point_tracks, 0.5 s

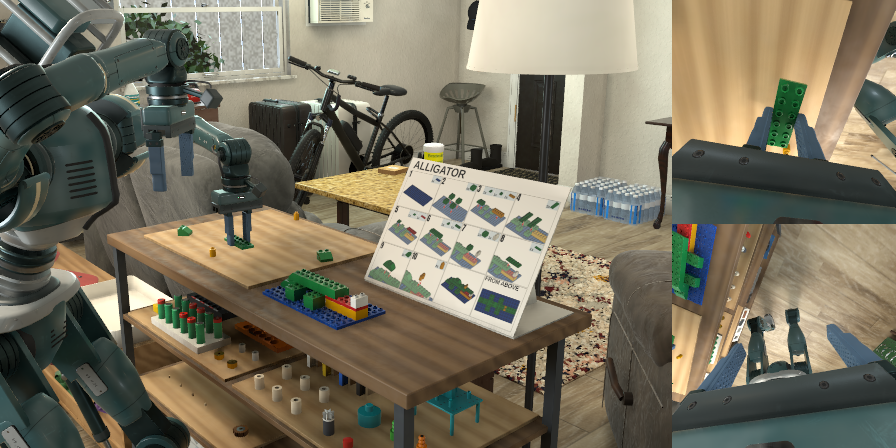R -272 -80 1268, 1 96 27, -18 27 -95, 110. L -231 36 1794, 1 96 27, -84 16 -52, 31. Base. Camera 590, -1 -96 -27
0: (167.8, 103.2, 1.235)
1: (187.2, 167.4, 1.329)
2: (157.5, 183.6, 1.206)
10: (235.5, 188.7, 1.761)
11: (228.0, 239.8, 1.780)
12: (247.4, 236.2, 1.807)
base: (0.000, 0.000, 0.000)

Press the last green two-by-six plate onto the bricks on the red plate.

0: (168.4, 103.4, 1.235)
1: (187.7, 167.6, 1.329)
2: (158.0, 183.9, 1.206)
10: (265.1, 191.8, 1.668)
11: (262.8, 244.5, 1.696)
12: (270.5, 242.9, 1.707)
